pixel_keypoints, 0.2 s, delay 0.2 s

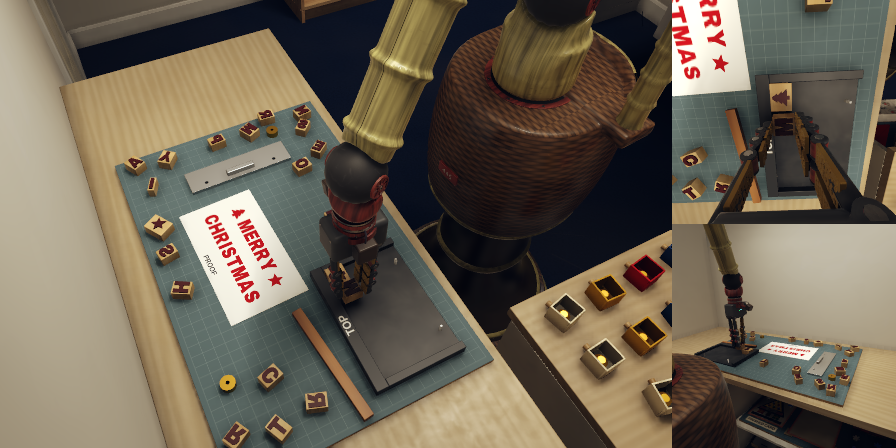R 25 99 940, 0 60 80, 89 -36 27, 33. Base. Camera 887, 0 -60 -80

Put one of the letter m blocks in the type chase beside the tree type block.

R515536518501603517525587515 B500500500
